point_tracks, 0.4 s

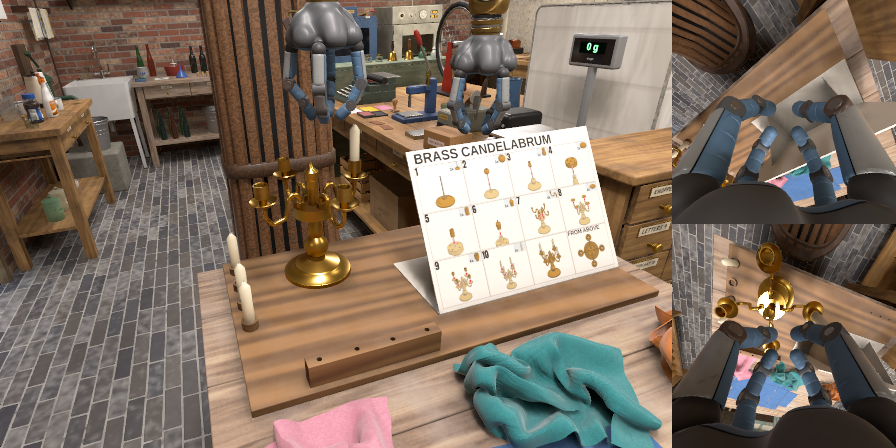R -18 -210 797, 3 90 44, 99 3 -12, 33, tips 0 -26 178, 27 0 179, 0 26 179, -27 0 179. L 306 -219 938, 4 90 44, 89 -24 39, 40, tips 0 30 179, 30 0 179, 0 -30 179, -30 0 179. Base. Camera 515, -4 -90 -44
0: (322.8, 39.6, 0.745)
1: (311.3, 109.8, 0.801)
2: (339.5, 109.7, 0.794)
3: (0.000, -0.026, 0.178)
4: (0.027, 0.000, 0.179)
5: (0.000, 0.026, 0.179)
6: (-0.027, 0.000, 0.179)
10: (481.4, 64.6, 0.885)
11: (485.6, 120.8, 0.950)
12: (464.7, 124.8, 0.926)
13: (0.000, 0.030, 0.179)
14: (0.030, 0.000, 0.179)
15: (0.000, -0.030, 0.179)
16: (-0.030, 0.000, 0.179)
base: (0.000, 0.000, 0.000)

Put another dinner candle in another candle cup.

0: (276.5, 60.6, 0.695)
1: (270.3, 133.8, 0.754)
2: (299.7, 133.3, 0.745)
3: (0.000, -0.026, 0.179)
4: (0.028, 0.000, 0.179)
5: (0.000, 0.025, 0.179)
6: (-0.026, 0.000, 0.179)
10: (481.6, 64.5, 0.885)
11: (485.9, 120.7, 0.951)
12: (465.0, 124.7, 0.927)
